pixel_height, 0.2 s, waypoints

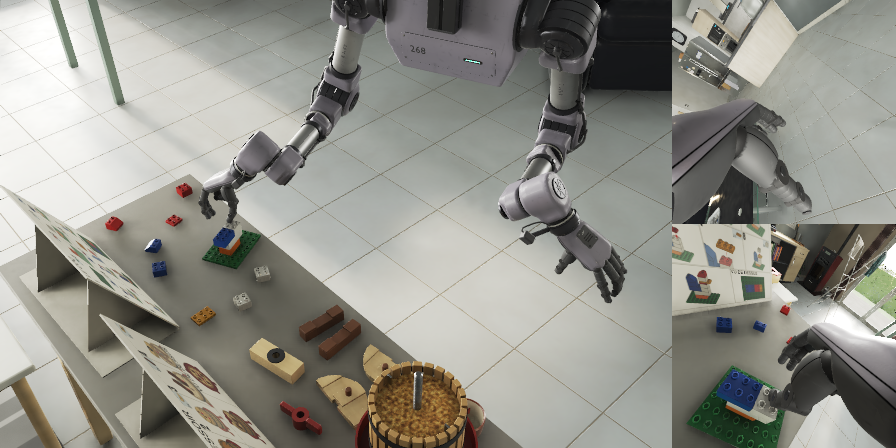R -339 1130 1371, -8 99 -14, -91 -2 41, 39, tips 15 22 124, 23 77 125, 5 75 125, -11 40 64, -27 38 58. L 461 1101 1074, 15 98 12, -73 3 69, 96, tips 15 12 123, 26 -105 124, 5 -106 125, -16 -106 122, -40 -102 103. Base. Camera 1212, -3 65 76, 100 5 0

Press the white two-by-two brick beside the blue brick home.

R216210099499502502507t500494500i500501500m500502500r500500502l500500502 L583281111 B500500500
